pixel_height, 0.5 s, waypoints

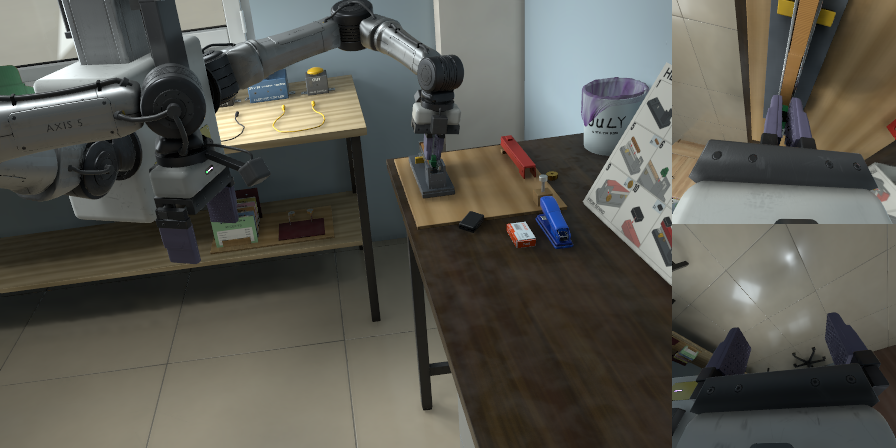R -215 395 782, 0 100 0, -33 0 -95, 94. L 140 586 1429, -15 99 -1, 99 15 4, 9. Base. Camera 669, -6 46 89, 99 12 0

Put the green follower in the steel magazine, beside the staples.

R203231275 L432152080500500494498 B500500500
